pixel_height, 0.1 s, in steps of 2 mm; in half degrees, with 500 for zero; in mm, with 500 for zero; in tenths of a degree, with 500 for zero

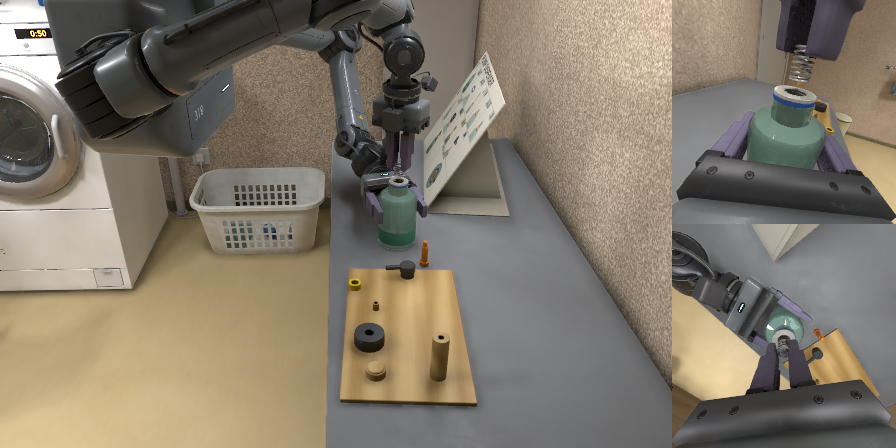R 110 475 1038, 0 100 0, 86 0 -52, 17. L 115 573 1018, 24 7 -97, -97 0 -24, 79. Base. Camera 1454, -1 51 86, 100 2 0

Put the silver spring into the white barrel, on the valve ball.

R398165485500500500498 L400211440500500500490
